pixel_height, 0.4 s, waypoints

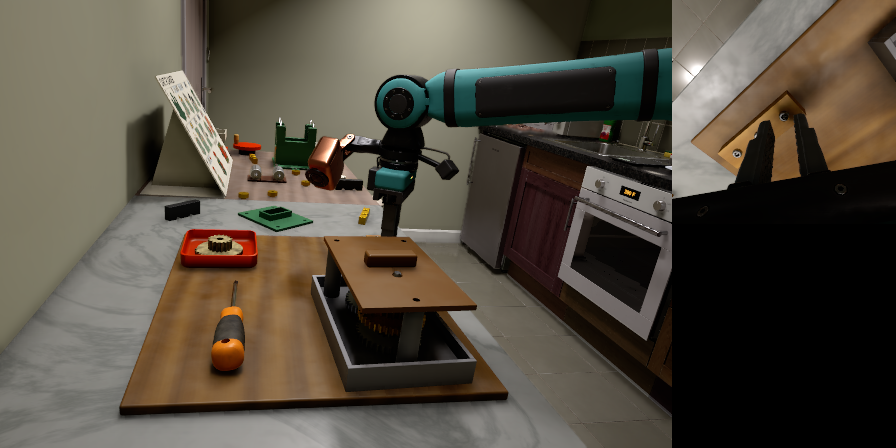R 116 271 766, 0 100 0, -33 0 -94, 21. Camera 334, 3 32 95, 100 -9 0

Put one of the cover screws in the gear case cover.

R386246041500500500499
